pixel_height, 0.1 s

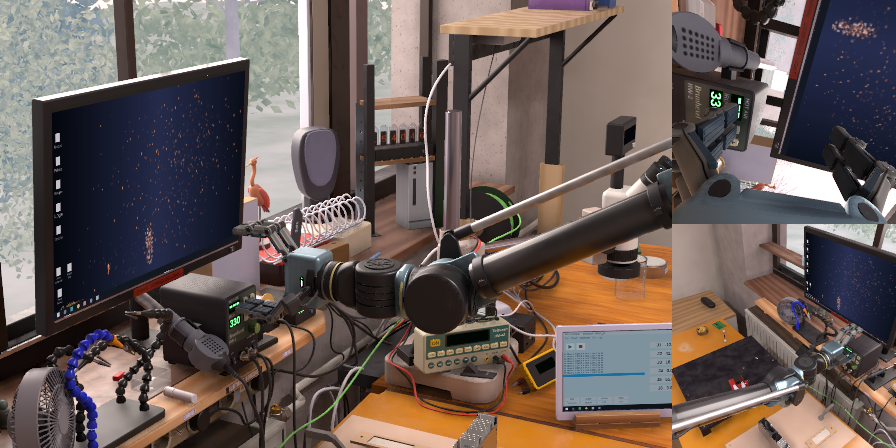R -160 557 1752, -88 0 47, 0 -100 0, 120. Camera 741, 0 27 96, 100 1 0

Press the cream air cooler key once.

R238266183
